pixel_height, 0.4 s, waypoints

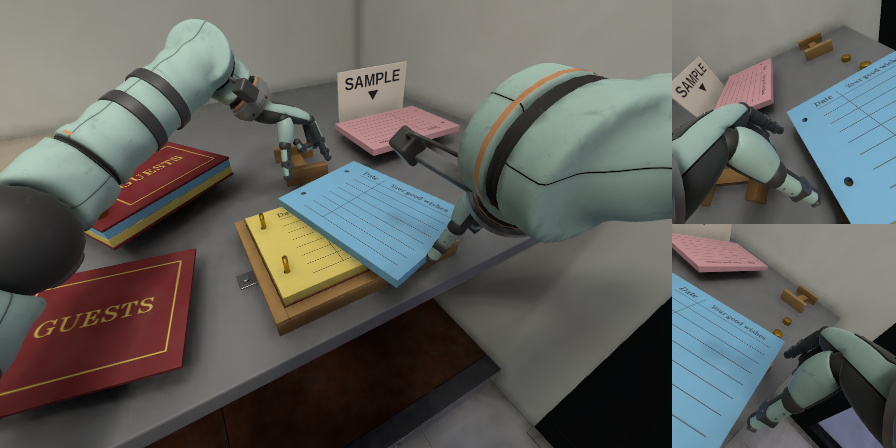R 130 235 265, -24 94 25, 73 0 69, 53, tips 12 -6 105, 12 82 106, 5 36 62. L -56 236 456, 24 94 -25, -70 -1 -71, 53, tips 13 5 105, 12 -83 106, 6 -36 62. Base. Head 6 16. Camera 311, -3 63 78, 100 4 0

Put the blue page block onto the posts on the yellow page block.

R453235075499503500499t500500500i500501500m500500500 L311163073500503500499t500500500i500499500m500500500 B500500500 E500501
